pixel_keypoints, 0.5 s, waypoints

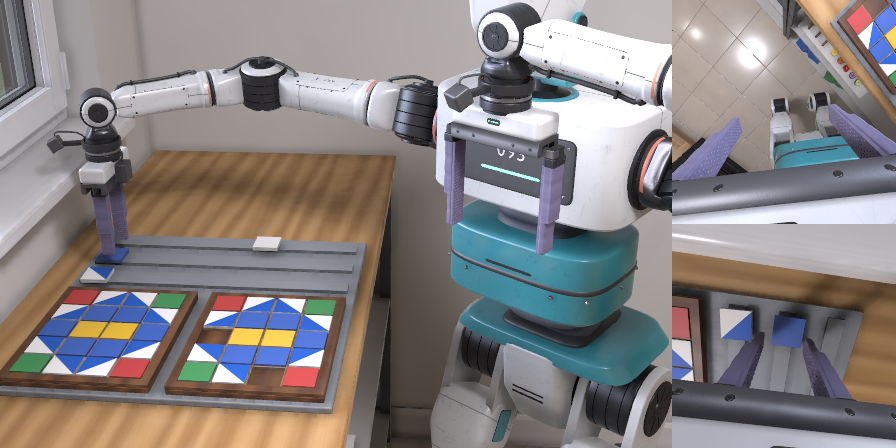R -416 31 1727, 3 91 40, 13 -40 91, 57. L 212 5 1202, 2 91 41, -73 -27 63, 128. Base. Camera 787, -2 -91 -41

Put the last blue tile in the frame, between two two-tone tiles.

R269436504269538505283512504 L665375500614483500709528500
